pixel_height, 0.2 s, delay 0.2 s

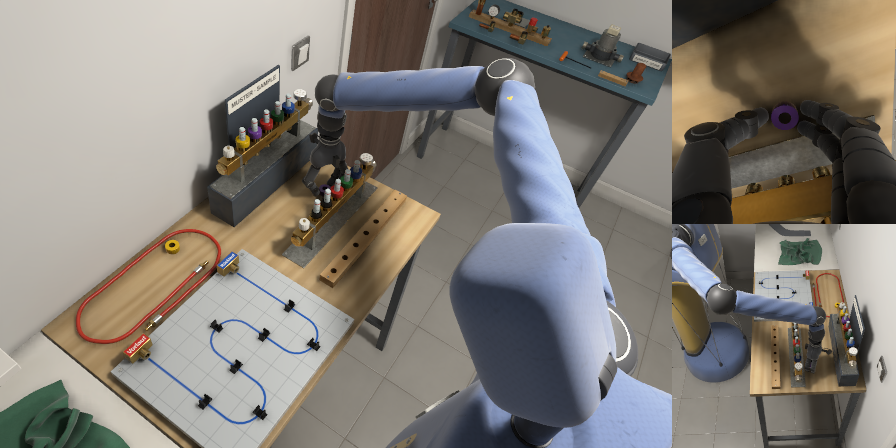R 68 1093 1117, 0 100 0, 83 0 55, 40, tips 0 -32 176, 15 31 178, -15 30 178. Camera 1118, 7 75 66, 100 -9 0

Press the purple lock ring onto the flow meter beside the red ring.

R324186024500498500489t500505500i500494500m500493500
